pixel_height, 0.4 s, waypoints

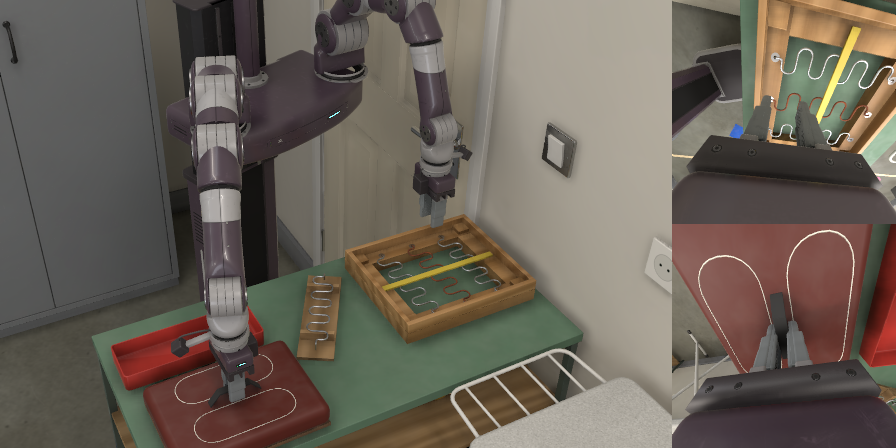R -178 1187 1132, 0 100 1, -47 -1 88, 15. L 221 1139 1616, 0 100 1, 45 0 -89, 36. Base. Camera 1257, 0 58 81, 100 -1 0

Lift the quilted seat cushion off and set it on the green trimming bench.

R233389068499501501548 L453240099499499500500 B501500500
